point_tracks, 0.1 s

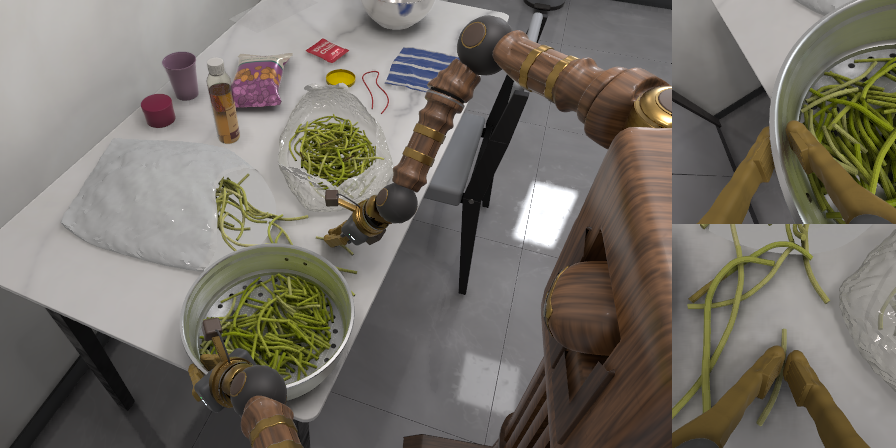R -5 28 1133, -54 31 79, 49 -65 59, 2. L -214 233 885, -55 6 83, 68 -56 48, 7. Camera 880, 0 -67 -74
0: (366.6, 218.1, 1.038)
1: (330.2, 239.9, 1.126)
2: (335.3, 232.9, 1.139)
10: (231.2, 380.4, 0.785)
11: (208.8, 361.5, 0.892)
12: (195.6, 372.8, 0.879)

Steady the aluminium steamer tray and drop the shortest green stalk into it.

0: (366.4, 204.5, 1.007)
1: (328.8, 228.1, 1.094)
2: (333.5, 221.5, 1.106)
10: (231.7, 380.2, 0.786)
11: (208.9, 361.9, 0.892)
12: (195.9, 373.1, 0.879)
